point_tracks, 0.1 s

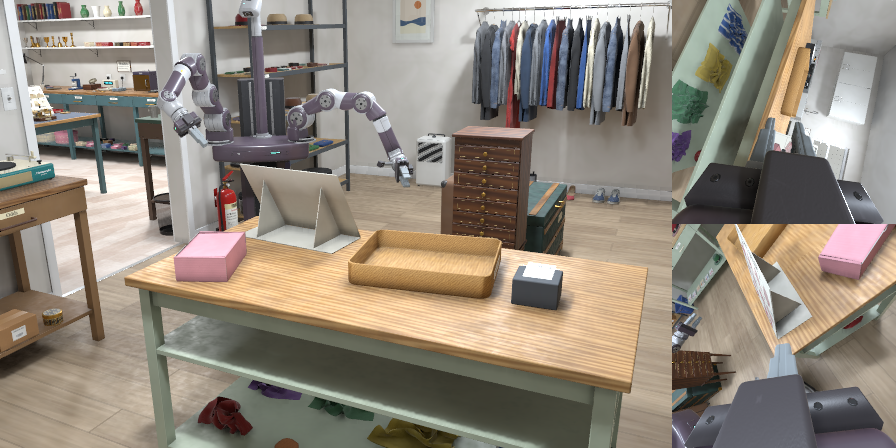R -501 -306 2410, 66 74 -11, -70 55 -46, 0. L 289 -176 2610, 11 54 -83, -1 -84 -54, 26. Base. Camera 1514, -2 -96 -30
0: (182.7, 119.0, 2.422)
1: (204.9, 140.8, 2.414)
2: (200.7, 143.4, 2.405)
10: (399.7, 166.4, 2.710)
11: (405.7, 175.2, 2.598)
12: (405.1, 185.0, 2.623)
base: (0.000, 0.000, 0.000)

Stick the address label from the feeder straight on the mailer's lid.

0: (182.4, 119.2, 2.422)
1: (204.7, 140.9, 2.414)
2: (200.4, 143.5, 2.405)
10: (399.6, 166.4, 2.710)
11: (405.5, 175.0, 2.597)
12: (405.0, 184.9, 2.622)
base: (0.001, 0.053, -0.119)
